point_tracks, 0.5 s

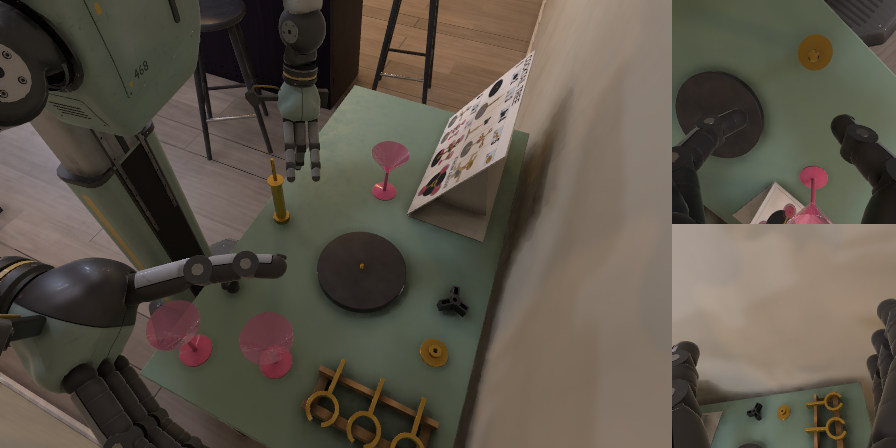R -74 101 274, 96 29 1, -28 93 -23, 126, tips 0 -75 145, 23 74 147, 0 74 147, -23 74 147. L -82 -145 774, -12 75 65, -21 -66 72, 63, tips 0 45 145, 23 -102 129, 0 -35 147, -23 -102 129. Base. Camera 761, 1 -60 -80
0: (69.8, 315.9, 0.272)
1: (263.7, 265.7, 0.290)
2: (194.8, 473.2, 0.257)
3: (0.000, -0.075, 0.145)
4: (0.023, 0.074, 0.147)
5: (0.000, 0.074, 0.147)
6: (-0.023, 0.074, 0.147)
10: (297.9, 94.4, 0.696)
11: (292.1, 141.5, 0.804)
12: (297.7, 162.8, 0.744)
13: (0.000, 0.045, 0.145)
14: (0.023, -0.102, 0.129)
15: (0.000, -0.035, 0.147)
16: (-0.023, -0.102, 0.129)
base: (0.000, 0.000, 0.000)

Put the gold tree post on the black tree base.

0: (68.1, 317.1, 0.272)
1: (262.3, 266.4, 0.290)
2: (193.5, 474.5, 0.257)
10: (265.9, 111.3, 0.696)
11: (275.8, 147.2, 0.814)
12: (271.5, 171.4, 0.772)
13: (0.000, 0.038, 0.145)
14: (0.023, -0.103, 0.129)
15: (0.000, -0.031, 0.147)
16: (-0.023, -0.103, 0.129)
